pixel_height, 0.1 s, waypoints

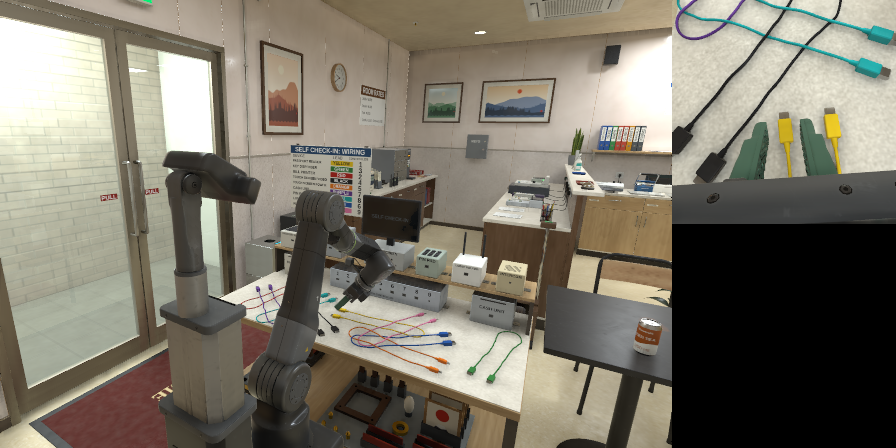R 28 600 1221, -58 77 28, 43 0 90, 29. Base. Camera 656, 0 24 97, 100 -2 0

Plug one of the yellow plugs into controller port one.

R337311022500497500500 B500500500
